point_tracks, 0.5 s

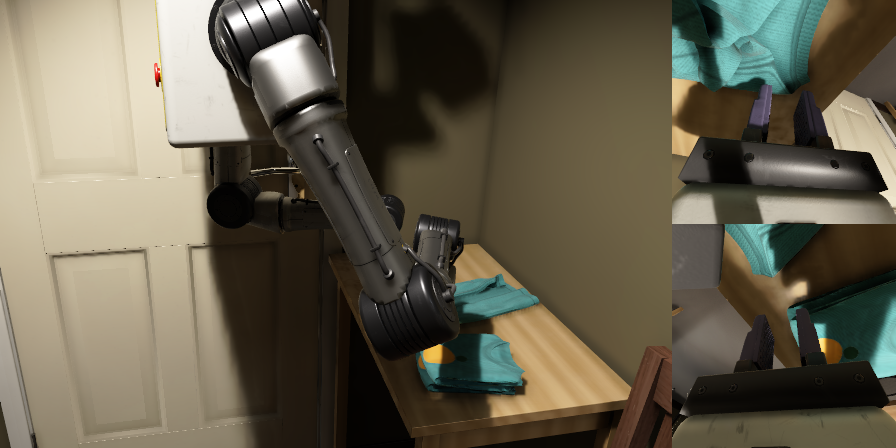R 163 166 1144, -7 82 56, 98 17 -13, 27. L 109 142 1308, 2 92 39, -91 18 -37, 27. Base. Camera 1438, 2 -93 -37
0: (430.4, 260.1, 1.077)
1: (408.1, 307.2, 1.147)
2: (432.7, 311.9, 1.141)
10: (385.5, 238.0, 1.261)
11: (375.5, 290.5, 1.299)
12: (394.4, 285.7, 1.317)
base: (0.000, 0.000, 0.000)

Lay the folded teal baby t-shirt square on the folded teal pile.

0: (425.2, 259.8, 1.116)
1: (406.5, 312.2, 1.170)
2: (430.1, 311.5, 1.175)
10: (385.4, 240.7, 1.264)
11: (375.5, 293.0, 1.302)
12: (394.4, 288.2, 1.319)
